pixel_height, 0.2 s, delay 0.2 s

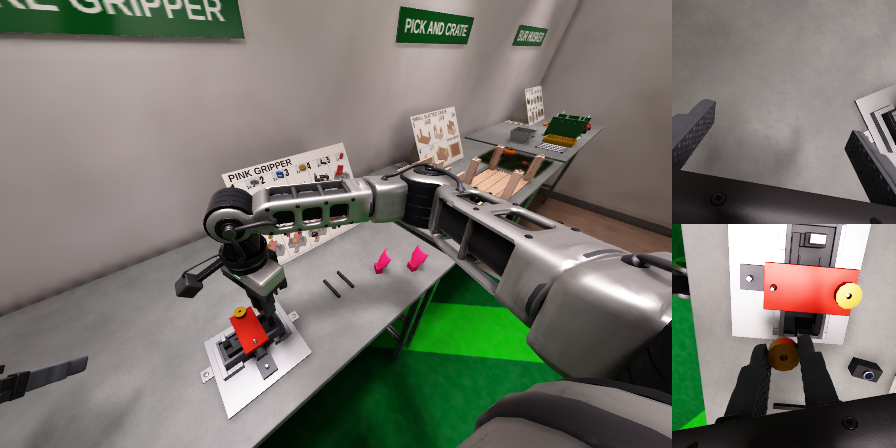R -139 386 244, 1 100 -2, -83 2 55, 24. L -426 350 121, -6 81 58, 100 0 9, 110. Base. Camera 525, 0 61 79, 100 0 0

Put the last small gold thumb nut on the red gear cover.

R251331108502478502476 L027369175 B500500500
